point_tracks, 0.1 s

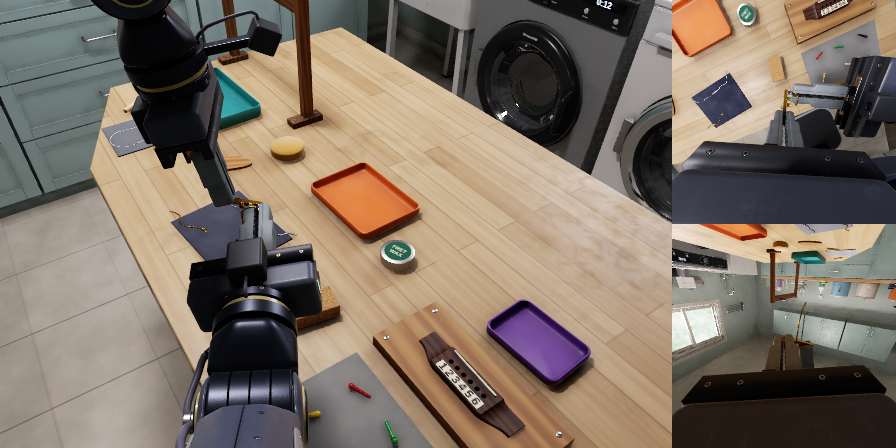R -80 -6 561, -9 -66 75, -99 17 3, 4. L -118 -35 561, 19 73 66, 8 66 -75, 4. Camera 584, -1 -75 -66
0: (254.9, 308.0, 0.472)
1: (269.0, 215.7, 0.561)
2: (246.5, 219.5, 0.562)
10: (176.5, 85.1, 0.482)
11: (219.8, 196.4, 0.552)
12: (221.6, 182.2, 0.570)

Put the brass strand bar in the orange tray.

0: (254.8, 307.4, 0.472)
1: (267.0, 215.2, 0.561)
2: (247.9, 218.5, 0.562)
10: (176.8, 85.4, 0.482)
11: (220.0, 195.5, 0.554)
12: (221.5, 183.3, 0.569)
